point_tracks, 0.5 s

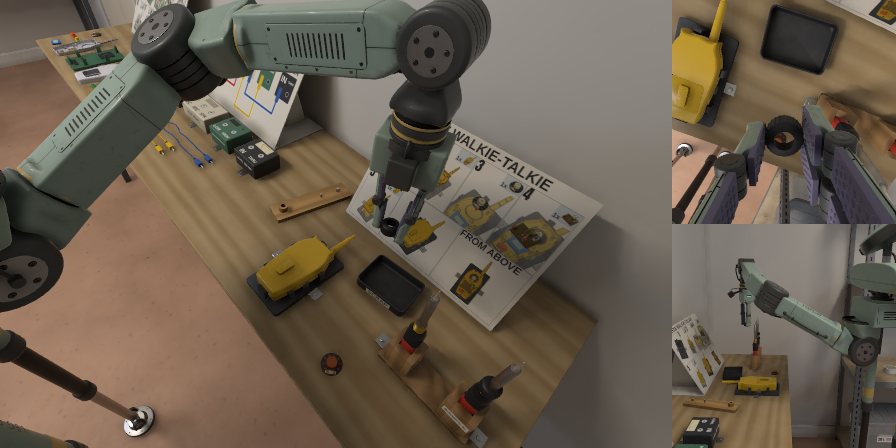R 82 -5 493, -7 66 75, 90 37 -24, 26. Base. Camera 1407, 6 -66 -75
0: (410.4, 152.1, 0.404)
1: (376.3, 213.8, 0.499)
2: (405.9, 225.4, 0.487)
base: (0.000, 0.000, 0.000)

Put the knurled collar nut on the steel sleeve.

0: (477.3, 192.3, 0.329)
1: (432.5, 262.1, 0.419)
2: (448.9, 264.0, 0.419)
